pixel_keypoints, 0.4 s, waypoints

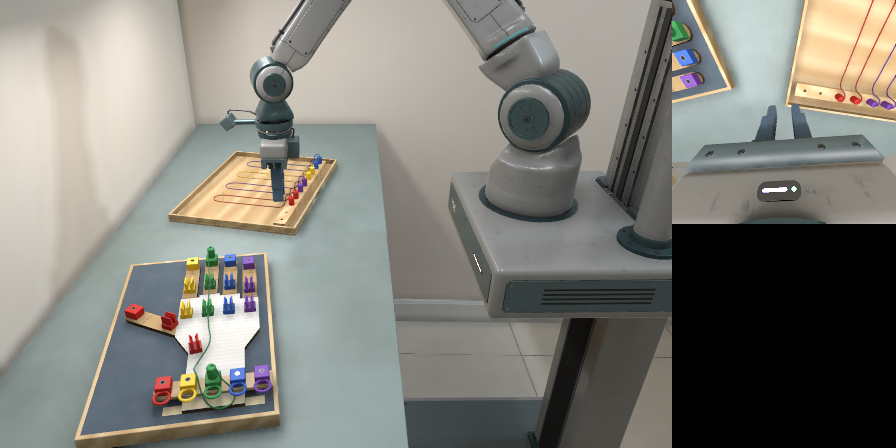R -114 -64 1067, 1 87 49, -2 -49 87, 21. Base. Camera 569, -1 -87 -49

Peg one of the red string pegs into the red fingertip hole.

R449351589449436587455423583 B500500500
